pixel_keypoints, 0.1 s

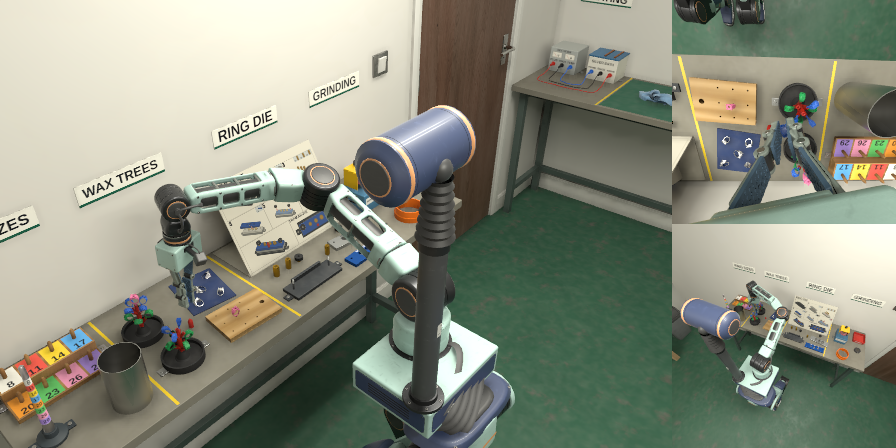R -372 182 1477, -4 82 57, -44 50 -75, 11. Base. Camera 1135, -3 -83 -55

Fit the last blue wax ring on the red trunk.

R345555490348608489345617491 B500500500
